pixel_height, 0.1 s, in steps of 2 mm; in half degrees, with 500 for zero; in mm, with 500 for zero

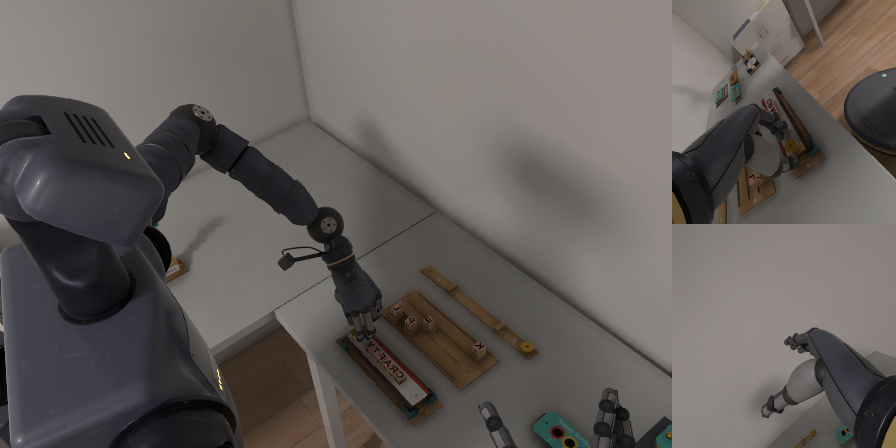R 146 573 332, 9 -3 100, 98 -20 -9, 96, tips 15 -12 123, 21 106 124, 4 106 125, -13 107 122, -28 104 102. L -74 1003 790, 2 100 -4, -49 4 87, 30, tips 15 -24 124, 24 -70 126, 7 -69 126, -10 -41 65, -22 -39 59. Camera 1878, -8 67 74, 99 12 0

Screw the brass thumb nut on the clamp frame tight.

R548408653500500500500 L356327437500467499501t500500500i500500500m500500500r500501501l500500500
